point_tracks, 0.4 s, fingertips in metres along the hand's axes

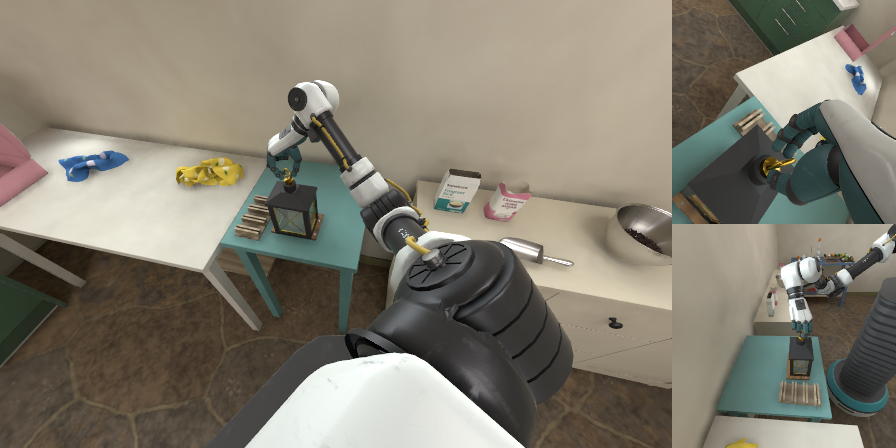R -139 -145 714, 0 62 78, -99 8 -7, 19, tips 15 29 124, 24 63 125, 6 64 125, -10 40 65, -22 39 59. Base. Head -47 51. Camera 719, 0 -62 -78
0: (278.9, 134.1, 0.620)
1: (293.2, 171.6, 0.715)
2: (279.2, 172.5, 0.712)
3 thumb: (0.015, 0.029, 0.124)
4 index: (0.024, 0.063, 0.125)
5 middle: (0.006, 0.064, 0.125)
6 ring: (-0.010, 0.040, 0.065)
7 little: (-0.022, 0.039, 0.059)
base: (0.000, 0.000, 0.000)
head: (-0.812, 0.895)

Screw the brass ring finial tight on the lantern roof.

0: (278.6, 134.4, 0.621)
1: (293.1, 171.8, 0.716)
2: (278.8, 172.7, 0.713)
3 thumb: (0.015, 0.029, 0.125)
4 index: (0.024, 0.064, 0.125)
6 ring: (-0.010, 0.041, 0.066)
7 little: (-0.021, 0.039, 0.059)
